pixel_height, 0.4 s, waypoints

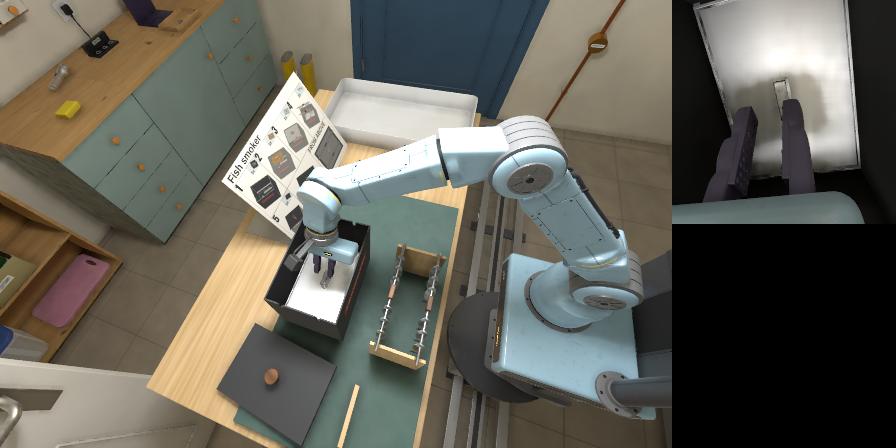R -95 632 258, -15 90 -40, -94 0 35, 21. Camera 785, -8 86 51, 100 9 0

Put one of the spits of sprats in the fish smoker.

R333254235493500503500
